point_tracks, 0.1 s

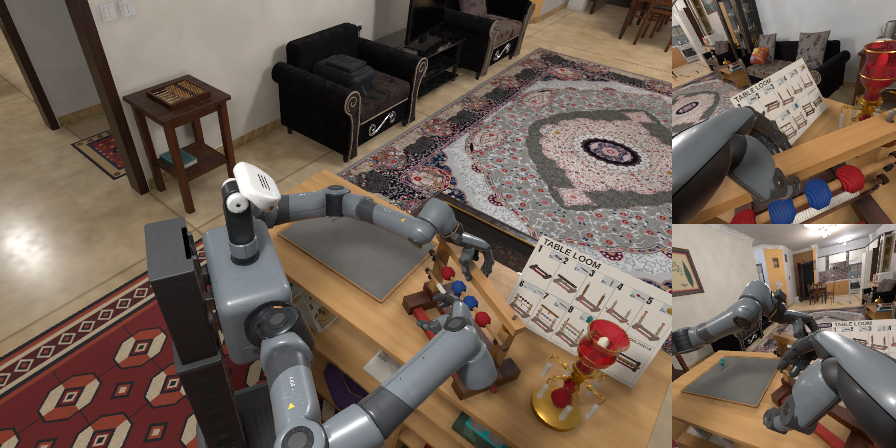R 225 209 1043, -49 10 87, 67 -60 44, 55, tips 17 11 124, 27 82 124, 6 83 124, -13 40 66. L 392 138 1231, 14 94 31, -94 22 -26, 32, tips 17 -21 124, 26 -69 125, 6 -69 125, -14 -43 56. Base. Camera 1223, 2 -75 -66
0: (468.2, 315.9, 0.939)
1: (420.9, 322.7, 1.027)
2: (439.1, 300.8, 1.060)
3: (0.017, 0.011, 0.124)
4: (0.027, 0.082, 0.124)
5: (0.006, 0.083, 0.124)
6: (-0.013, 0.040, 0.066)
10: (474.0, 232.4, 1.194)
11: (467.8, 275.0, 1.224)
12: (483.7, 270.3, 1.237)
13: (0.017, -0.021, 0.124)
14: (0.026, -0.069, 0.125)
15: (0.006, -0.069, 0.125)
16: (-0.014, -0.043, 0.056)
base: (0.000, 0.000, 0.000)

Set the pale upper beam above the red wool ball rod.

0: (468.3, 315.9, 0.939)
1: (421.0, 322.7, 1.027)
2: (439.1, 300.9, 1.060)
3: (0.016, 0.011, 0.124)
4: (0.027, 0.083, 0.124)
6: (-0.013, 0.040, 0.067)
10: (474.0, 232.5, 1.194)
11: (467.1, 275.3, 1.224)
12: (484.3, 270.2, 1.239)
13: (0.017, -0.019, 0.124)
14: (0.026, -0.073, 0.125)
15: (0.006, -0.073, 0.125)
16: (-0.013, -0.043, 0.056)
